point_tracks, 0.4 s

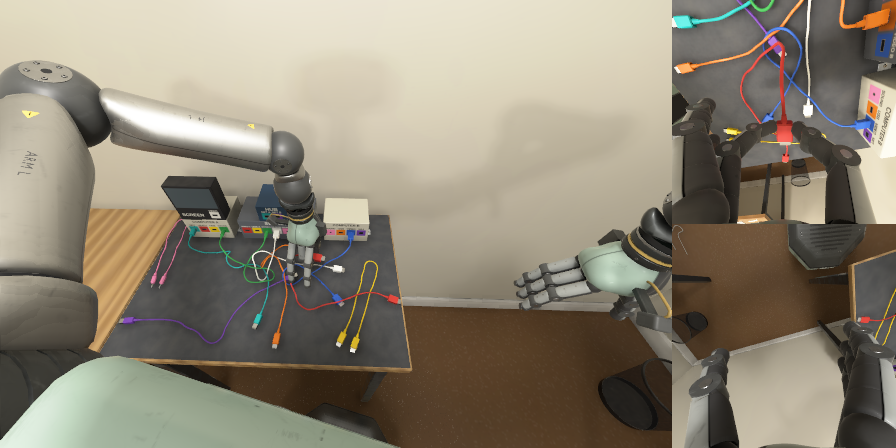R 414 137 446, 0 67 75, -97 -19 17, 126, tips 0 -75 145, 23 74 147, 0 74 147, -23 74 147. L -61 82 675, 11 69 72, 36 -70 62, 14, tips 0 17 144, 23 -82 143, 0 -15 146, -23 -85 142. Base. Camera 700, 0 -67 -75
0: (629.0, 263.9, 0.356)
1: (618.0, 311.5, 0.434)
2: (524.6, 291.3, 0.458)
3: (0.000, -0.075, 0.145)
4: (0.023, 0.074, 0.147)
5: (0.000, 0.074, 0.147)
6: (-0.023, 0.074, 0.147)
10: (303.2, 222.8, 0.589)
11: (314.6, 248.9, 0.686)
12: (309.3, 258.8, 0.665)
13: (0.000, 0.017, 0.144)
14: (0.023, -0.082, 0.143)
15: (0.000, -0.015, 0.146)
16: (-0.023, -0.085, 0.142)
base: (0.000, 0.000, 0.000)

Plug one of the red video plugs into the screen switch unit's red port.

0: (628.7, 263.9, 0.356)
1: (618.0, 311.6, 0.433)
2: (524.4, 291.5, 0.458)
10: (258.5, 222.2, 0.592)
11: (273.2, 247.2, 0.691)
12: (274.7, 252.9, 0.678)
13: (0.000, 0.000, 0.137)
14: (0.023, -0.078, 0.145)
15: (0.000, 0.012, 0.133)
16: (-0.023, -0.083, 0.143)
